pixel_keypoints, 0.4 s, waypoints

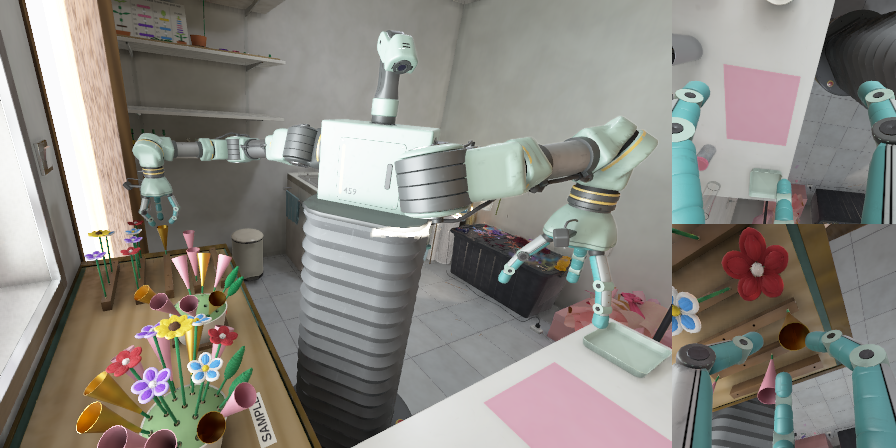R -595 -16 1059, -6 93 37, 45 -31 84, 47, tips 0 -31 147, 28 16 147, -27 15 147. L 384 112 539, -8 93 36, -92 -21 33, 142, tips 0 82 147, 71 -41 147, -71 -41 147. Base. Camera 591, 8 -93 -36

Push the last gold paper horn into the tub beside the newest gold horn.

R321442514316496507336487515t500500500i500500500m500500500 L743499499 B500500500
